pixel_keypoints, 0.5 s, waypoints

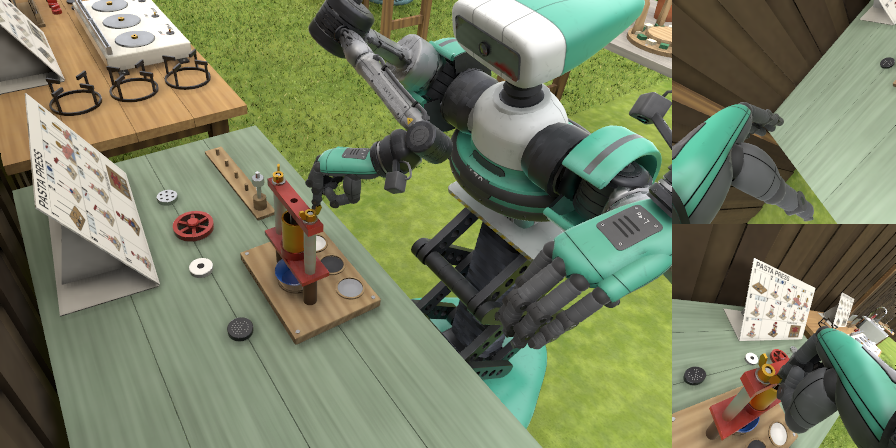R -28 -32 897, -37 68 64, -88 -48 0, 0, tips 21 44 80, 17 51 126, 6 43 74, -10 40 66, -23 39 59. L 226 84 525, -3 74 67, 97 -13 19, 96, tips 15 12 123, 21 -106 124, 4 -106 125, -13 -107 122, -28 -104 102. Base. Camera 1592, 3 -74 -67

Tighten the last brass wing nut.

R511395493489478495480469496t501500500i502492497m500499501r500500500l500500500 L767490499772610500670638500 B500500500
